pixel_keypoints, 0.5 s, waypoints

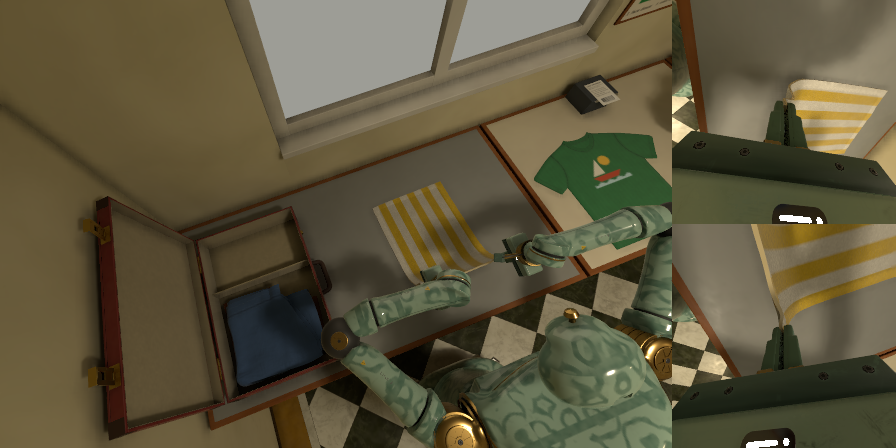R 513 102 993, -1 18 98, -36 -92 16, 3. L 272 188 969, -2 17 98, -35 -92 16, 3. Base. Camera 1110, -7 -41 -91

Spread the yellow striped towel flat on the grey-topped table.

R687570545669583535667578535 L605618546593621536595628535 B500500500
